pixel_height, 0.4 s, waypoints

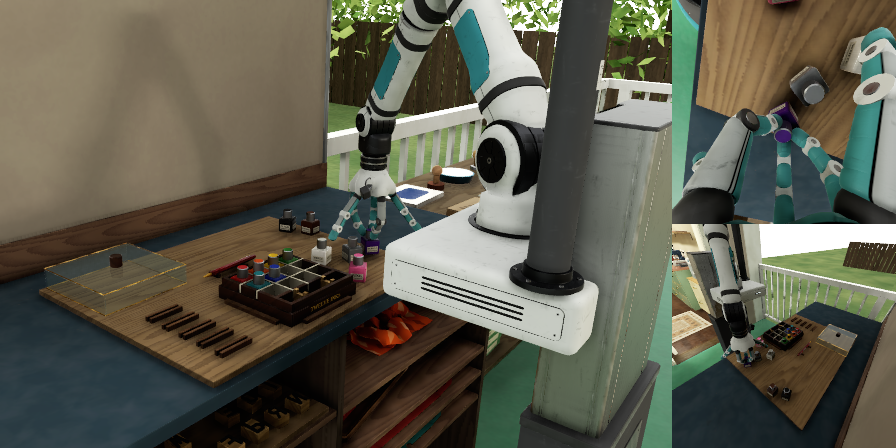R 97 490 1417, 1 100 0, -40 0 92, 18, tips 0 -17 147, 109 -35 133, 10 13 147, -10 14 147, -105 -34 136. Base. Camera 560, 1 32 95, 100 -4 0

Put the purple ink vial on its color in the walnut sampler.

R366207128500495500485t500507496i491503506m496496497r504494497l505501503 B500500500
